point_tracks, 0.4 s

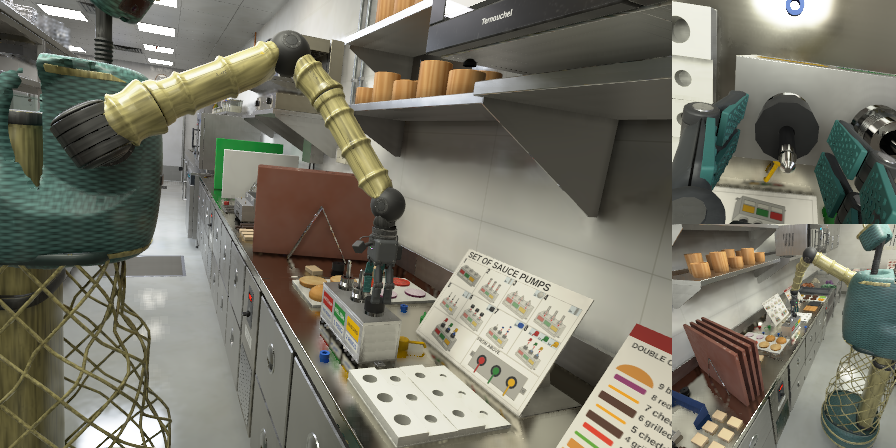R 106 178 1129, -11 98 19, -20 -21 96, 68. Base. Camera 544, 11 -98 -19
0: (381.4, 246.7, 1.106)
1: (380.8, 297.6, 1.086)
2: (370.8, 285.5, 1.171)
base: (0.000, 0.000, 0.000)

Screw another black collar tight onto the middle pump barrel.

0: (375.6, 217.5, 1.083)
1: (375.4, 269.3, 1.060)
2: (364.9, 258.7, 1.150)
base: (0.000, 0.000, -0.001)
